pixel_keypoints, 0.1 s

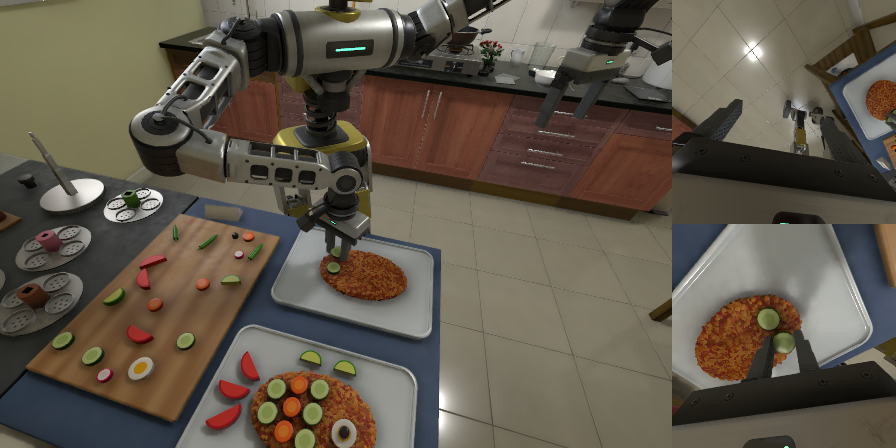R 3 61 675, -5 73 68, -78 -45 42, 28. L 459 -218 607, -4 73 68, -90 26 -34, 110. Base. Camera 1357, 5 -73 -68

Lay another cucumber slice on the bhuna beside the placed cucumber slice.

R504484511508550512493536507 L762239500 B500500500
